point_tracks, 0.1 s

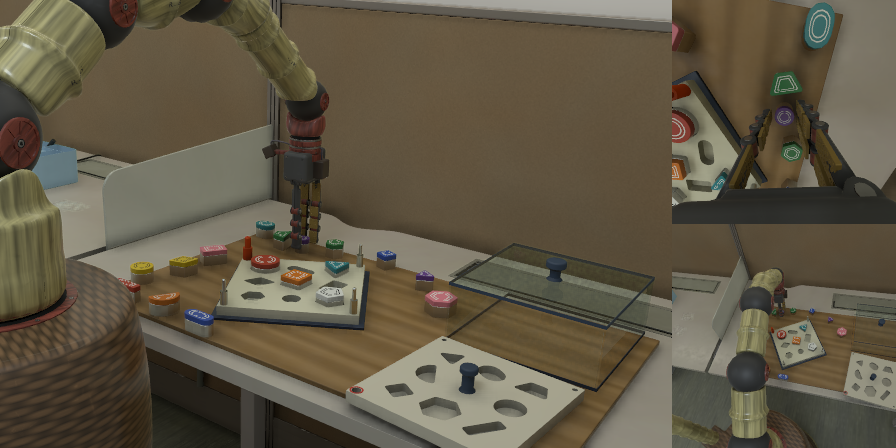R -68 23 1604, -4 95 31, 41 -26 87, 38. Base. Camera 564, 4 -95 -31
0: (303.3, 177.5, 1.567)
1: (294.9, 238.5, 1.578)
2: (307.8, 230.6, 1.629)
base: (0.000, 0.000, 0.000)

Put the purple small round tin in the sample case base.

0: (303.2, 177.3, 1.567)
1: (296.5, 237.4, 1.585)
2: (306.1, 231.5, 1.623)
